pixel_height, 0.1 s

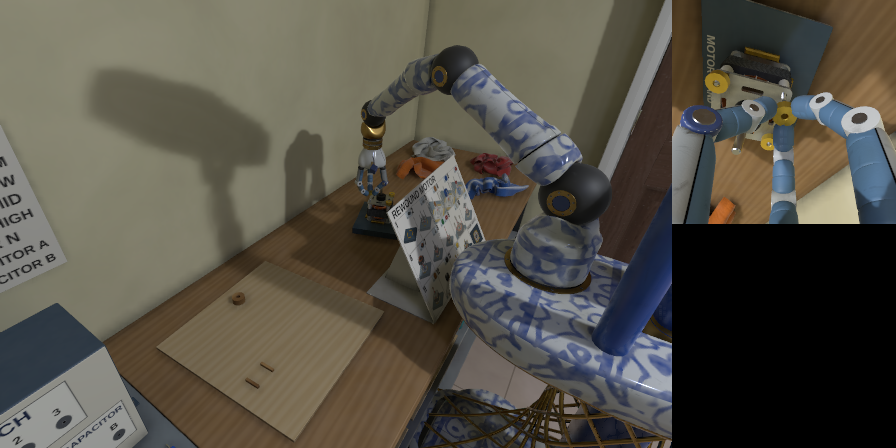R 110 545 1075, 1 100 1, -85 0 52, 14, tips 0 -15 145, 13 8 146, -13 7 146. Base. Camera 681, 0 53 85, 100 0 0

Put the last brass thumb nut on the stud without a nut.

R369191128500500500486t500507497i488494493m511495495 B500500500
